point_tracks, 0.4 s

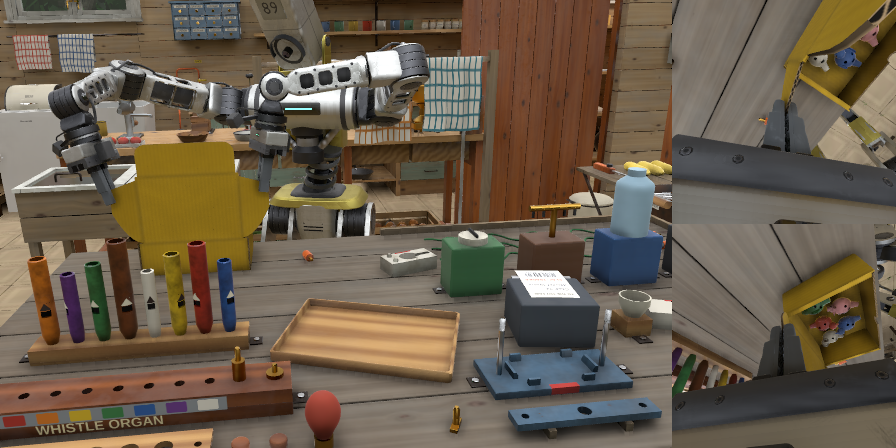R -474 -54 1186, 32 92 21, 22 -29 93, 3. L -156 -82 1209, -14 97 22, -43 -26 87, 2. Base. Camera 469, -2 -95 -30
0: (86.0, 143.1, 1.160)
1: (106.5, 198.8, 1.175)
2: (112.9, 196.1, 1.196)
10: (268.3, 128.6, 1.183)
11: (260.5, 183.7, 1.219)
12: (263.7, 185.7, 1.200)
base: (0.000, 0.000, 0.000)

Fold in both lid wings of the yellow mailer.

0: (97.4, 140.8, 1.188)
1: (111.9, 196.5, 1.193)
2: (121.3, 193.9, 1.213)
10: (263.2, 127.5, 1.200)
11: (255.4, 182.6, 1.230)
12: (261.6, 184.2, 1.213)
